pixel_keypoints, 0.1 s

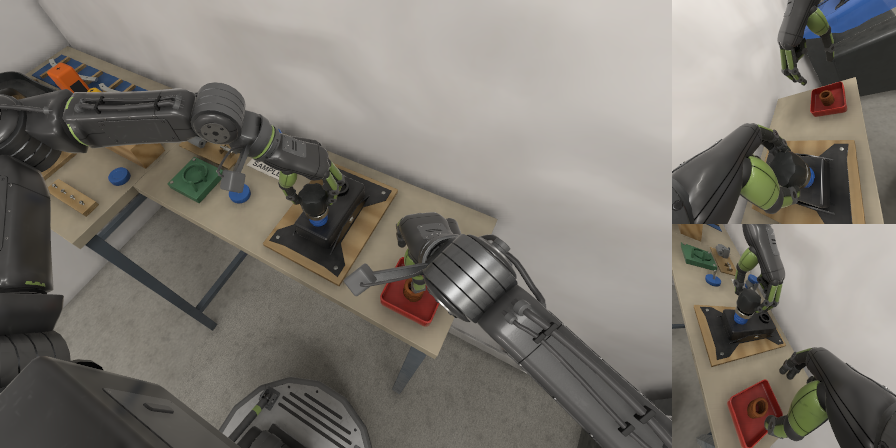R 118 60 554, 9 50 86, -7 -86 51, 62, tips 15 8 124, 24 85 126, 7 85 125, -10 40 66, -21 39 59. L -42 -49 648, 8 52 85, -99 10 3, 44, tips 14 -17 124, 24 -75 125, 6 -76 125, -10 -43 56, -22 -42 51. Base. Camera 664, -8 -51 -85

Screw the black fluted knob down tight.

R583498501579595499570520503t500499500i500500500m499501500r500500500l500500500 L466390499464453506489463492t502474494i499513498m500513496r500501500l500500500 B500500500
